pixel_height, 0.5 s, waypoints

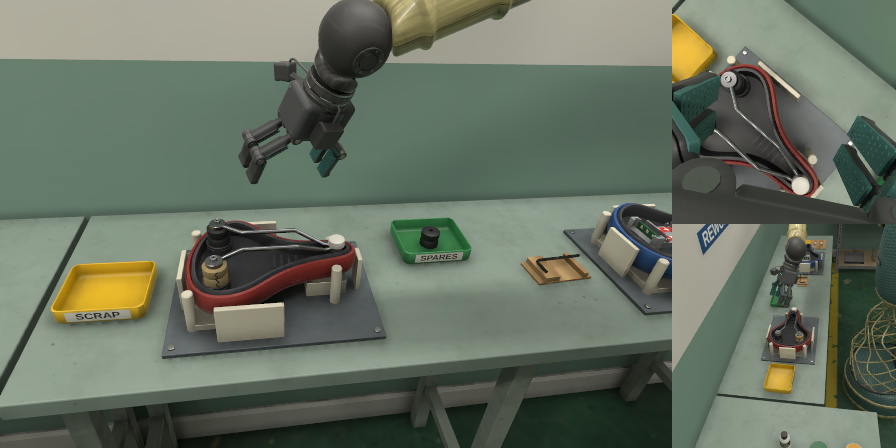R -61 320 619, -39 88 27, 80 18 57, 112. Camera 511, 3 56 83, 100 -5 0

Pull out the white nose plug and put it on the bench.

R340185189460544464500
